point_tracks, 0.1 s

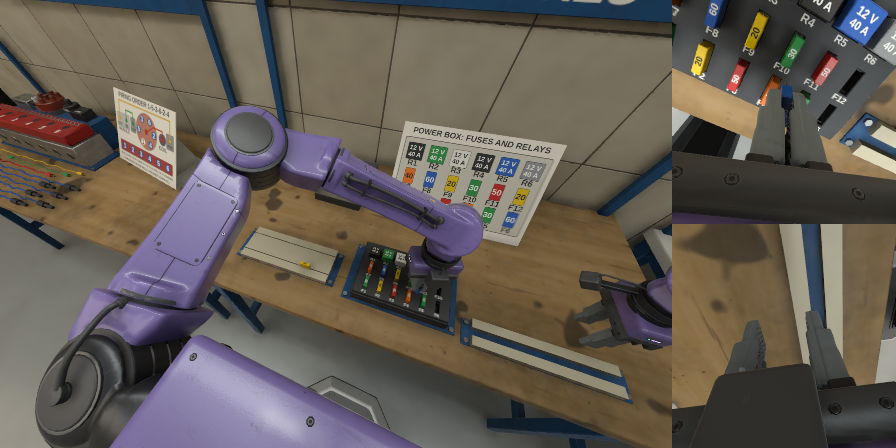R 508 213 481, 0 63 78, -34 73 -59, 38. L 193 139 556, -2 63 78, 100 4 -1, 8. Base. Head 22 51. Camera 623, 0 -63 -78
0: (648.1, 307.6, 0.388)
1: (583.7, 315.1, 0.499)
2: (591.8, 343.6, 0.464)
10: (435.7, 255.7, 0.463)
11: (424.0, 283.0, 0.556)
12: (412.0, 282.5, 0.556)
base: (0.000, 0.000, 0.000)
head: (0.392, 0.888)

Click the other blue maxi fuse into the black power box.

0: (648.0, 307.6, 0.388)
1: (583.6, 315.1, 0.498)
2: (591.8, 343.7, 0.464)
10: (460.4, 270.8, 0.452)
11: (443.7, 297.0, 0.544)
12: (434.6, 294.4, 0.548)
